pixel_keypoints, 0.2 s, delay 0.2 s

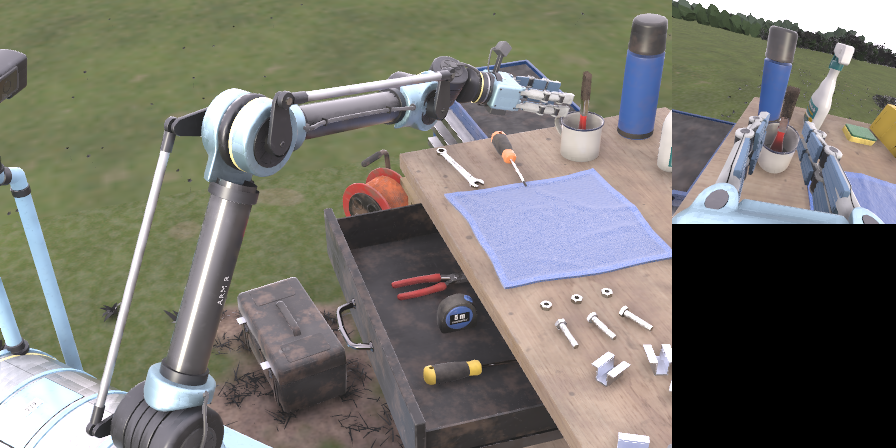R 449 -259 1788, 95 7 32, 23 53 -82, 50. Camera 1849, -7 -83 -55

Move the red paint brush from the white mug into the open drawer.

R685305509728306508742326509
